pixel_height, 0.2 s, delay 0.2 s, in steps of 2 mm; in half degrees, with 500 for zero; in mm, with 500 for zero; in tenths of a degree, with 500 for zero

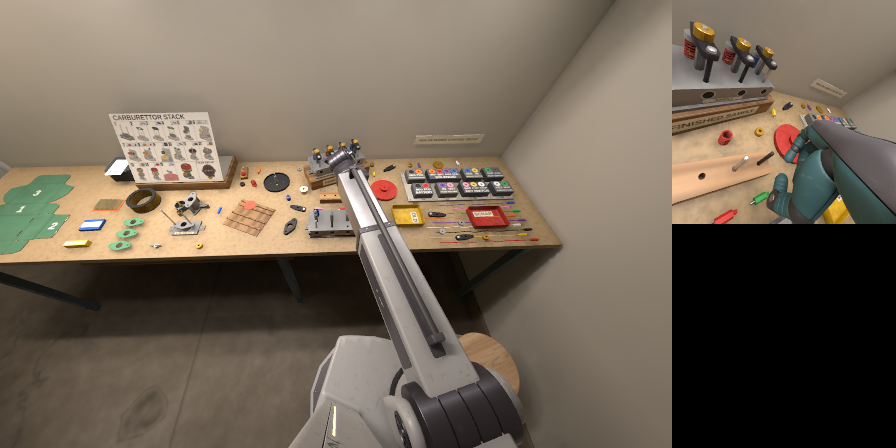R 78 699 697, -2 100 -2, 69 2 72, 4, tips 18 31 104, 18 64 105, 6 36 86, -9 31 79, -19 32 70. Base. Camera 1678, 0 82 58, 100 0 0

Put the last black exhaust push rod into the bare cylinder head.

R358186473500500499499t500499500i500500500m500500500r500500499l500500500
